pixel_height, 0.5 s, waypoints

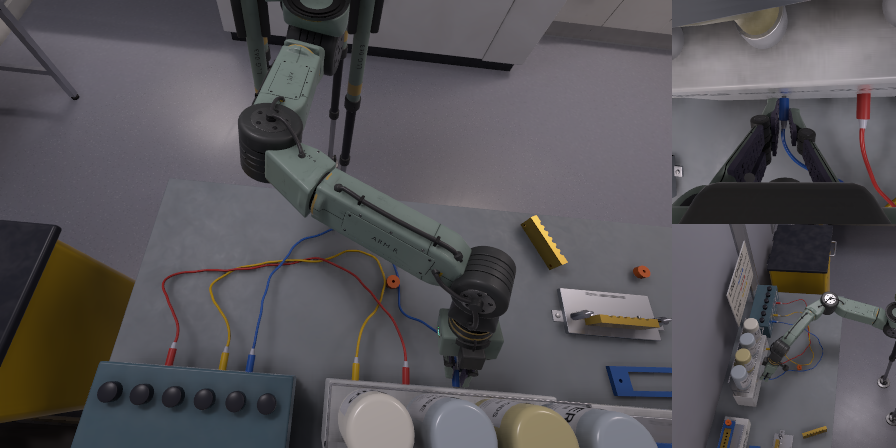R 258 624 4, 16 89 -42, -97 22 8, 12. Base. Camera 697, 6 91 41, 100 -7 0

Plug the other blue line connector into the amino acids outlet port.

R456370072498500500488 B500500500
